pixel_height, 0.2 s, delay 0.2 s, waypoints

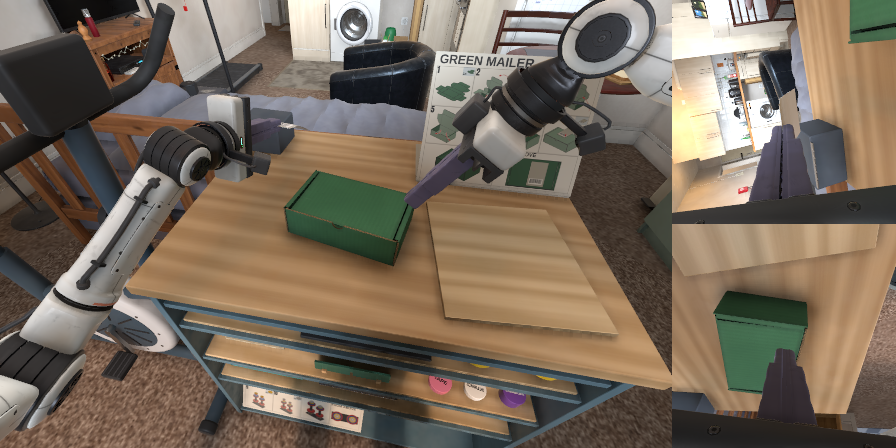R 122 291 362, -45 87 20, -40 0 -92, 0. L -127 279 578, 30 27 92, -9 96 -26, 0. Base. Head 5 44. Camera 431, 0 69 72, 100 0 0

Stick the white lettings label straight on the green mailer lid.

R411192139500500500501 L301144153500504500501 B500500500
